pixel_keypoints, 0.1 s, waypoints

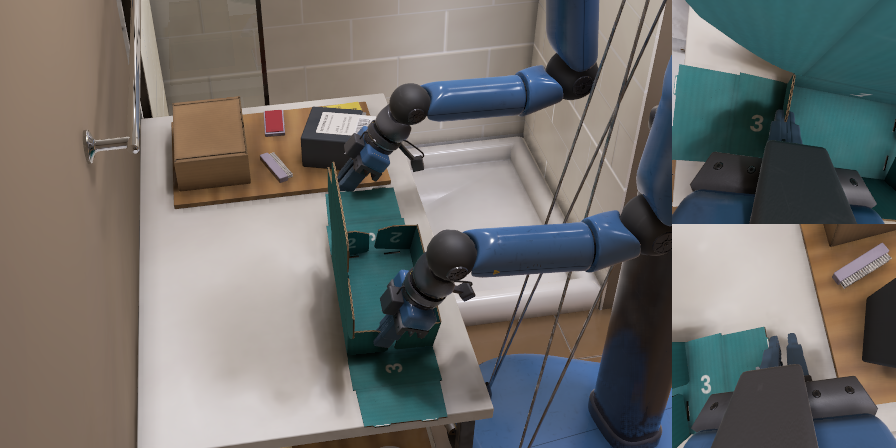R 9 -68 1859, -56 67 48, -11 -64 76, 13. L 78 186 1582, -42 63 65, -13 -76 64, 2. Base. Camera 2057, -3 -77 -64

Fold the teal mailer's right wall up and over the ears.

R540381490504458489501439491 L582608504546664503547677505 B500500500
